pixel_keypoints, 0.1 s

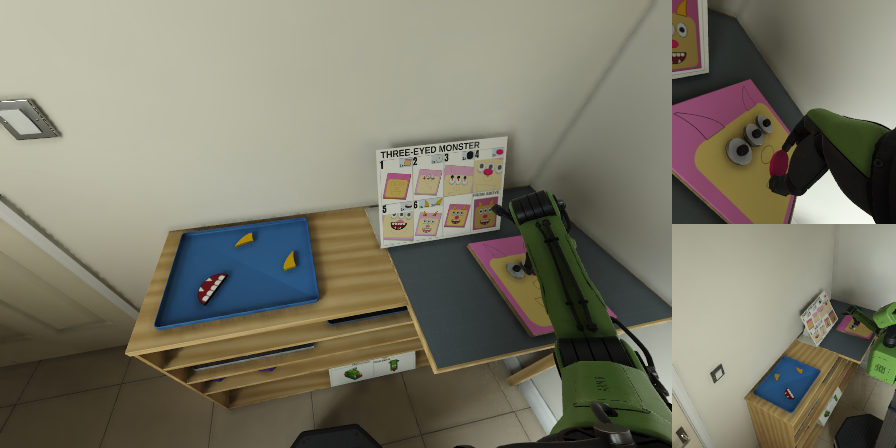R 519 109 650, 11 87 49, 95 -24 21, 27, tips 15 17 124, 15 74 125, 6 44 66, -10 42 59. Base. Head -7 46. Camera 638, 0 -70 -72

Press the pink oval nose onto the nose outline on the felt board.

R733508509710570511721566503t501506499i501495500m500500501r500499501 B500500500
